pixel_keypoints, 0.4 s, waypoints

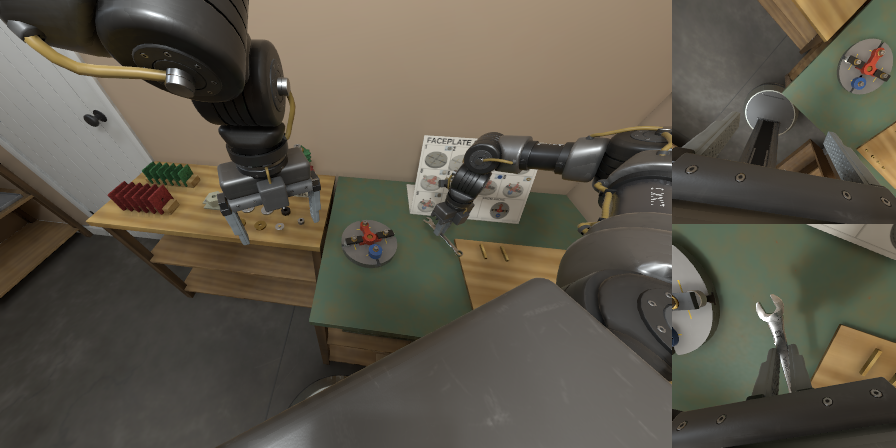R 346 22 744, -4 67 75, 92 -28 29, 13. L -93 1 377, 0 65 76, 92 -30 26, 110. Base. Camera 674, 0 -65 -76

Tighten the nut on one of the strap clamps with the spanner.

R601466507587508504589503506 L427408501 B500500500
